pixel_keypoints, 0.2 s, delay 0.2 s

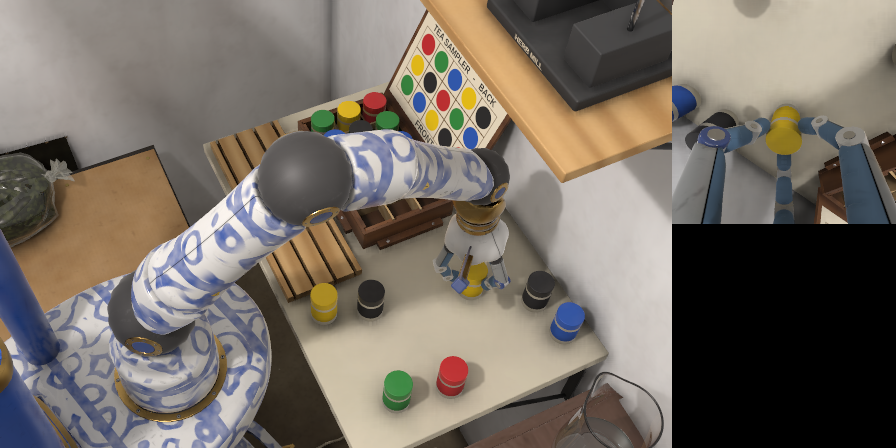R 213 73 1339, 10 53 84, -64 -61 46, 38, tips 0 -27 147, 23 13 146, -24 14 146. Base. Camera 2054, 1 -57 -82

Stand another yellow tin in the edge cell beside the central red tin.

R640497491646573495628548488t500516494i482489491m519489491 B500500500
